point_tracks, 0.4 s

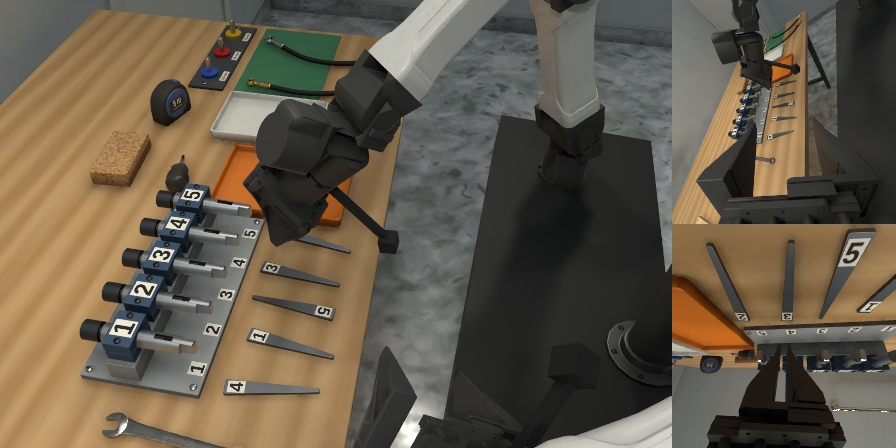R -75 19 818, -63 39 67, -35 62 -70, 8. L 77 126 515, -25 -31 92, 87 35 35, 75. Camera 662, 1 -70 -71
0: (335.3, 199.7, 0.737)
1: (283.3, 230.2, 0.827)
2: (274.6, 243.5, 0.808)
10: (494.2, 466.5, 0.404)
11: (469.7, 385.6, 0.531)
12: (378.2, 355.5, 0.498)

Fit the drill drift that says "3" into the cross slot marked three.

0: (334.8, 214.5, 0.744)
1: (276.9, 237.2, 0.830)
2: (268.7, 251.1, 0.811)
10: (494.1, 466.4, 0.405)
11: (469.6, 385.5, 0.531)
12: (378.1, 355.4, 0.498)
